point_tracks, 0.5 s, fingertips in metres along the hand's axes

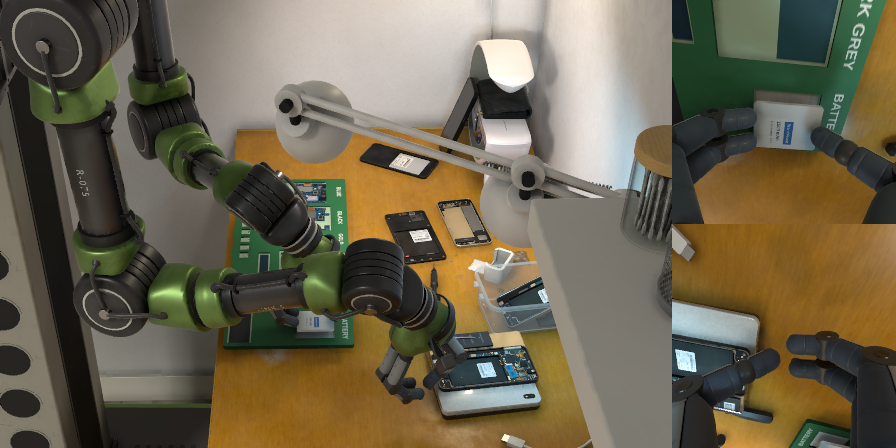R 116 226 1403, 3 81 59, -91 27 -32, 5, tips 0 -12 129, 12 10 130, -12 11 131. L -33 147 1562, 1 82 57, 100 -2 2, 43, tips 0 31 129, 12 -30 131, -12 -30 131. Base. Camera 1054, 0 -81 -58
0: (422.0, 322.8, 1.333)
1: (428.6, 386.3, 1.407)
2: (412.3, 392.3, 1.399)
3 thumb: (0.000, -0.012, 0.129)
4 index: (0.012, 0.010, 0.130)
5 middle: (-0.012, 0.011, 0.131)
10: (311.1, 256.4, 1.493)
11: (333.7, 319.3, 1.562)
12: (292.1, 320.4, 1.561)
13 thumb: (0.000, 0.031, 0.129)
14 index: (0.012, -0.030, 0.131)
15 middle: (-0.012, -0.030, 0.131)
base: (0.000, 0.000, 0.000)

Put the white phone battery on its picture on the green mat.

0: (422.0, 322.8, 1.333)
1: (428.4, 386.3, 1.407)
2: (412.5, 392.1, 1.399)
3 thumb: (0.000, -0.012, 0.130)
5 middle: (-0.012, 0.010, 0.131)
10: (310.8, 265.9, 1.502)
11: (328.4, 328.3, 1.571)
12: (296.7, 328.8, 1.570)
13 thumb: (0.000, 0.026, 0.128)
14 index: (0.012, -0.026, 0.129)
15 middle: (-0.012, -0.026, 0.130)
